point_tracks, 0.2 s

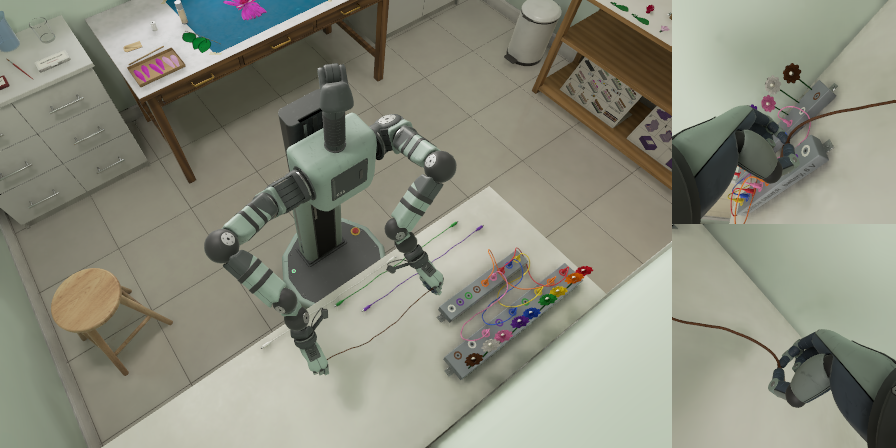R -44 427 1410, 5 57 82, 46 71 -53, 0, tips 14 30 91, 16 45 92, 6 37 56, -8 35 49. L 313 217 1528, 23 62 75, -67 -46 59, 0, tips 14 -30 91, 16 -45 92, 6 -37 55, -9 -36 49. Base. Camera 1570, -3 -50 -86
0: (316.8, 351.7, 1.312)
1: (318.7, 362.8, 1.415)
2: (321.7, 368.6, 1.405)
3: (0.014, 0.030, 0.091)
4: (0.016, 0.045, 0.092)
5: (0.006, 0.037, 0.056)
6: (-0.008, 0.035, 0.049)
10: (428.2, 269.8, 1.438)
11: (428.9, 288.3, 1.534)
12: (433.7, 291.6, 1.522)
13: (0.014, -0.030, 0.091)
14: (0.016, -0.045, 0.092)
15: (0.006, -0.037, 0.055)
16: (-0.009, -0.036, 0.049)
base: (0.000, 0.000, 0.000)

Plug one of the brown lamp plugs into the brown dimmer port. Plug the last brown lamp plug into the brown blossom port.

0: (314.2, 349.7, 1.302)
1: (321.5, 358.4, 1.408)
2: (324.4, 364.3, 1.397)
3: (0.015, 0.033, 0.090)
4: (0.017, 0.041, 0.090)
10: (431.5, 264.6, 1.431)
11: (429.6, 287.0, 1.520)
12: (434.9, 289.9, 1.509)
13: (0.015, -0.033, 0.089)
14: (0.016, -0.042, 0.090)
15: (0.006, -0.038, 0.054)
16: (-0.009, -0.035, 0.049)
